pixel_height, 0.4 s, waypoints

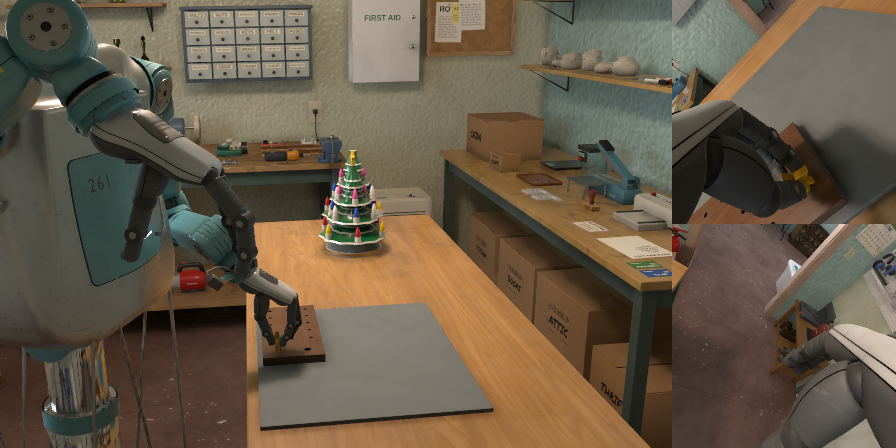R -142 207 627, 0 100 0, 96 0 -27, 96, tips 15 -12 123, 21 106 124, 4 106 125. L -117 568 1218, 0 100 1, -99 0 -12, 4, tips 15 -36 124, 24 -55 125, 7 -56 125. Base. Camera 619, 0 28 96, 100 2 0

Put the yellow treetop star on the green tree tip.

R186253413 L277328069500500500496t502487496i499506497m500506497 B500500500
